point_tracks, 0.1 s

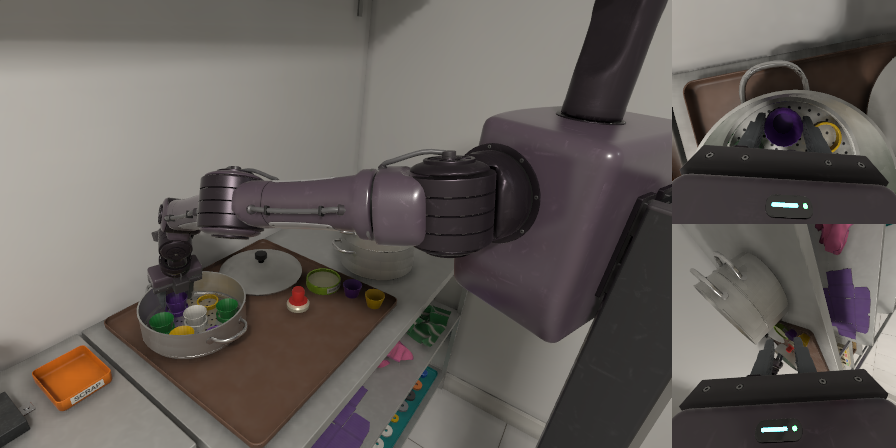R 374 68 1078, -86 34 39, 24 93 -26, 28. L -401 184 978, -27 71 66, 78 -24 58, 52. Base. Camera 676, 6 -89 -45
0: (515.9, 233.4, 1.031)
1: (467.9, 239.4, 1.084)
2: (473.7, 255.8, 1.072)
10: (174.5, 266.1, 0.900)
11: (189.0, 291.6, 0.999)
12: (159.8, 301.6, 0.958)
base: (0.000, 0.000, 0.000)

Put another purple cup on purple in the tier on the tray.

0: (516.0, 233.4, 1.031)
1: (467.9, 239.4, 1.084)
2: (473.7, 255.8, 1.072)
10: (174.9, 267.8, 0.903)
11: (191.2, 292.3, 1.005)
12: (157.8, 304.0, 0.957)
base: (0.000, 0.000, -0.001)
